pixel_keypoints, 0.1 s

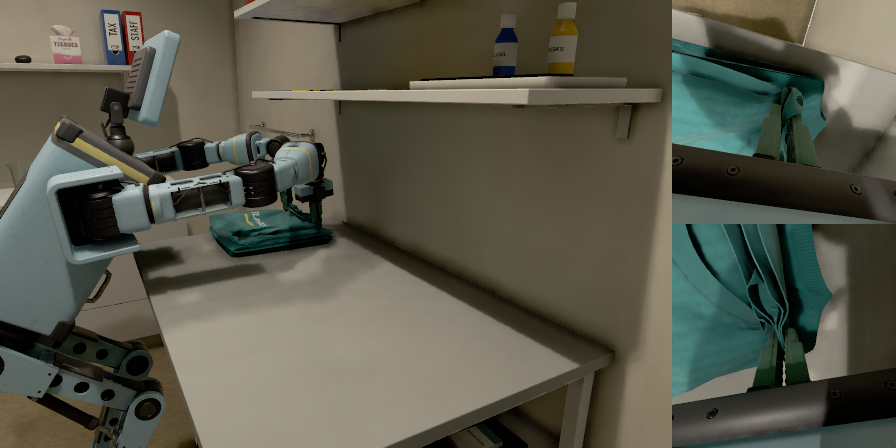R -60 -14 1463, 8 93 37, 86 -25 45, 5. L -168 -62 1626, 11 94 33, 86 -26 44, 8. Base. Camera 1236, 0 -96 -27

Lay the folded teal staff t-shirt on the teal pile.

R477437501478492502482491499 L446422500454472499449474502 B500500500
